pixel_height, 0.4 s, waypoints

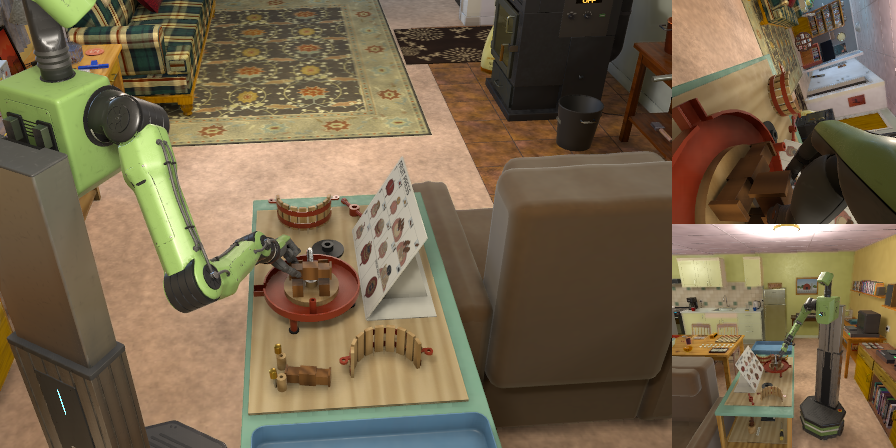R -119 1122 1430, 58 81 11, -10 -7 99, 11, tips 15 28 124, 15 64 125, 7 45 63, -10 43 56. Base. Camera 1292, -1 57 82, 100 1 0

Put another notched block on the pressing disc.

R296268169501500501489t506543479i509458476r500500500 B500500500
